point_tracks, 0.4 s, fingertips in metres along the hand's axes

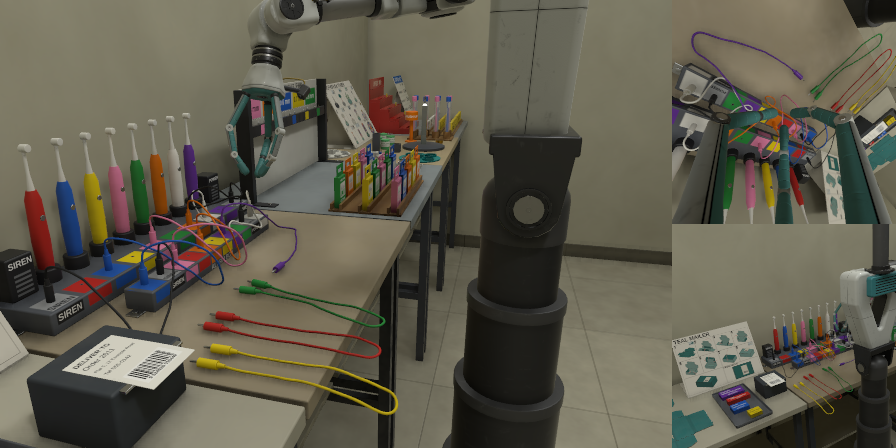R -157 -104 1012, -10 99 -2, -17 -4 -99, 22, tips 0 -18 199, 15 9 199, -15 9 199. Base. Camera 391, -1 -95 -31
0: (260.8, 108.3, 1.015)
1: (257.7, 170.9, 1.033)
2: (250.7, 167.8, 0.992)
3 thumb: (0.000, -0.018, 0.199)
4 index: (0.015, 0.009, 0.199)
5 middle: (-0.015, 0.009, 0.199)
base: (0.000, 0.000, 0.000)

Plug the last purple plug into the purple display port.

0: (275.5, 112.9, 1.016)
1: (273.2, 175.5, 1.023)
2: (260.4, 170.4, 0.986)
5 middle: (-0.016, 0.009, 0.200)
